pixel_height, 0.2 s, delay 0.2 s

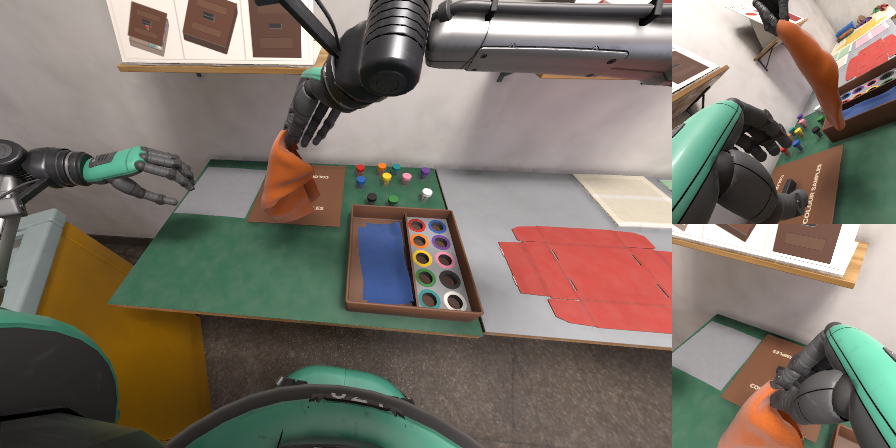R -78 194 343, -56 83 5, -3 -8 100, 0, tips 13 41 125, 20 50 126, 3 49 125, -12 47 121, -28 49 110. L -334 321 344, 54 83 15, -79 56 -23, 45, tips 15 -17 124, 21 -77 126, 4 -77 126, -13 -77 122, -28 -79 110. Base. Head 8 46. Camera 561, -1 78 62, 100 1 0

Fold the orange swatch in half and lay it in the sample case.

R285112403t504522492i500487495m501495498r500500500l500500500 L178192240t500500500i500500500m500500500r500500500l500500500 B500500500 E500500
